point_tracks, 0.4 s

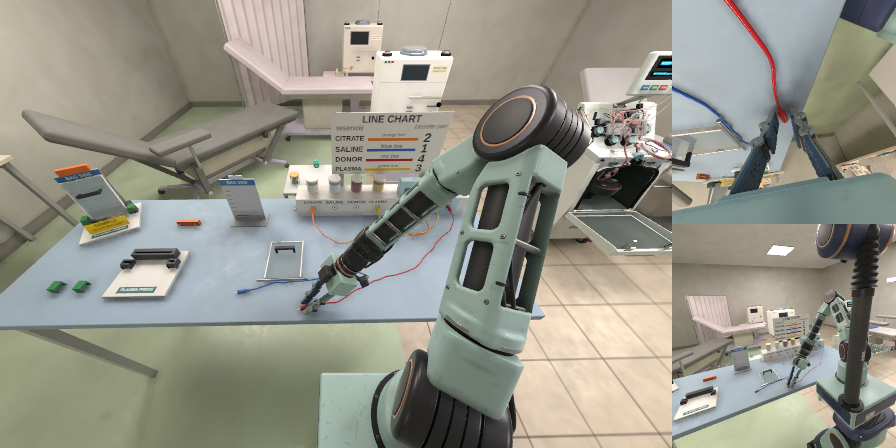R -82 242 676, -59 68 43, 30 68 -67, 22. Base. Camera 675, 0 -70 -71
0: (330.7, 280.4, 0.623)
1: (306.2, 296.8, 0.690)
2: (309.2, 309.7, 0.661)
base: (0.000, 0.000, 0.000)

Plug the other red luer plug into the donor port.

0: (330.4, 280.8, 0.625)
1: (306.3, 298.6, 0.688)
2: (308.7, 308.6, 0.666)
